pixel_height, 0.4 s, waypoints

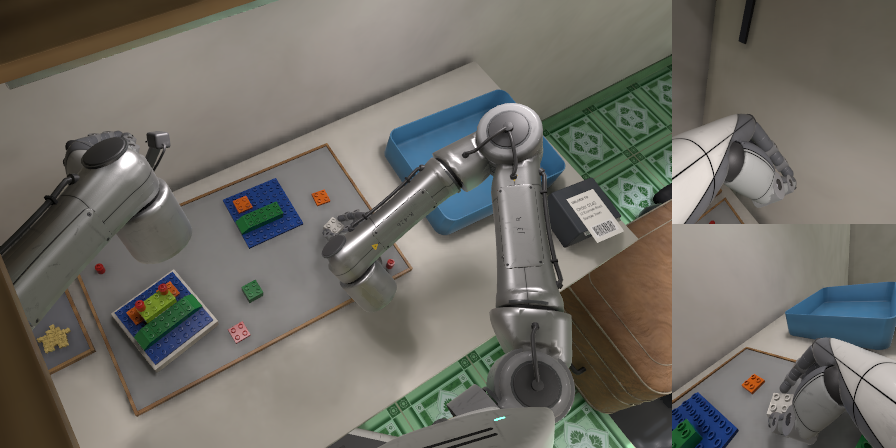R 120 1026 549, -53 70 47, 67 0 74, 16, tips 15 28 134, 16 73 136, 7 47 80, -11 43 71. L -235 687 489, 8 57 82, 99 0 -10, 0, tips 17 -43 133, 19 -56 135, 7 -47 74, -11 -45 66. Camera 1065, 10 88 47, 99 -12 0

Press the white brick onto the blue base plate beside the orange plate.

R335224039500500500492t500505499i500493498m500500500r500500500 L119138378500500500500t500497499i500502499m500500500r500501501
